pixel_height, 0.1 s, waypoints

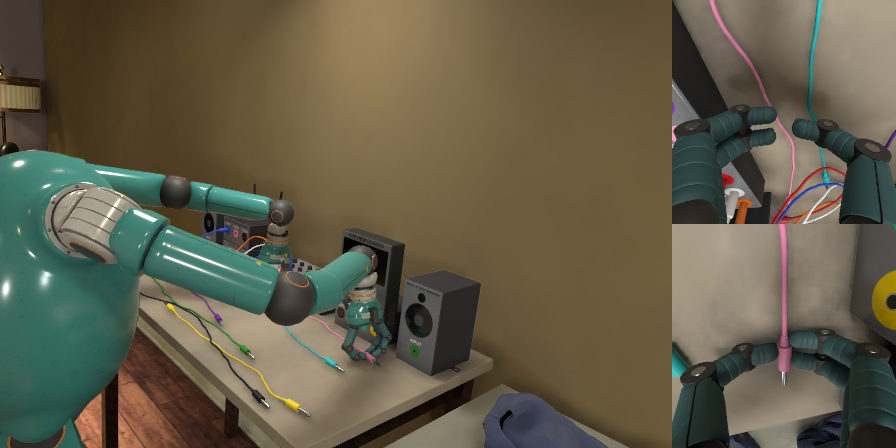R 124 554 1082, 16 99 -4, 83 -12 54, 9, tips 0 -14 129, 12 13 131, -12 13 131. L -143 513 1371, -8 99 12, -88 -2 -48, 13, tips 0 16 129, 12 -15 131, -12 -15 130. Base. Camera 554, 2 22 98, 100 -9 0

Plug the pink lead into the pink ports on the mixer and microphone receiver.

R367358000500500500497t500502499i500496499m500497498 L269288042500500500501t500500500i500500500m500500500 B500500500
